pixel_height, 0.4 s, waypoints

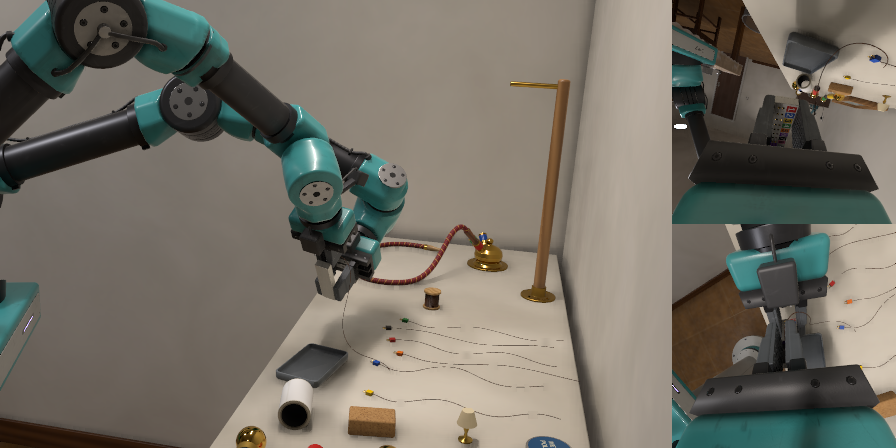R 8 404 1251, 17 82 55, 89 11 -44, 8. L 13 467 1265, -43 57 -70, 89 12 -44, 24. Camera 575, 1 27 96, 100 -5 0

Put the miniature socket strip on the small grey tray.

R327255167500500500492 L330285109499500500476
